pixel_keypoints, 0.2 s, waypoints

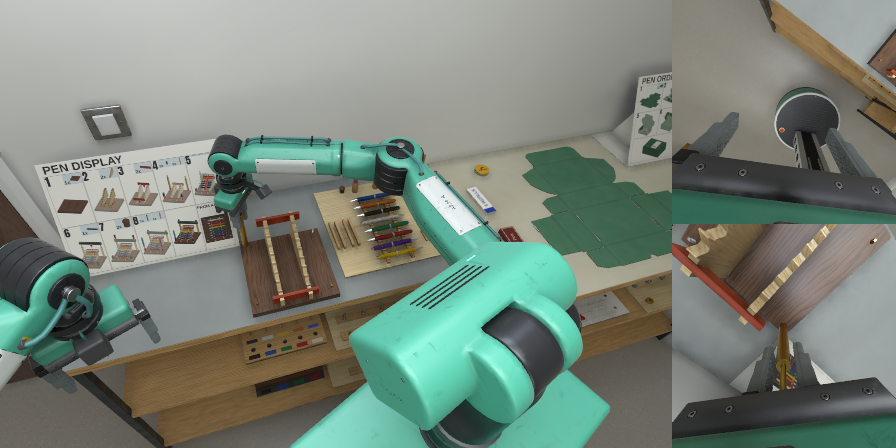R -246 -12 1046, -4 66 75, -31 71 -64, 24. L -325 195 592, -3 66 75, 78 -45 44, 110. Camera 915, 4 -66 -75

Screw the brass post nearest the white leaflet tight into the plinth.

R397441500406487493402496507 L241638500321660500230740500
